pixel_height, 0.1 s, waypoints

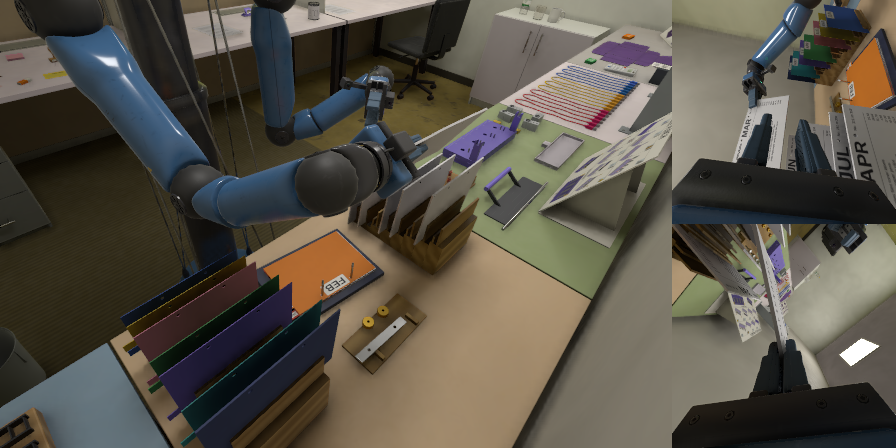R 142 298 506, 63 20 75, -57 -53 63, 8. L 105 385 792, -18 0 -98, 0 100 0, 32. Base. Camera 656, 3 68 73, 100 -5 0

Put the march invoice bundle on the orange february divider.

R394152347514502512492 L370118267 B500500500
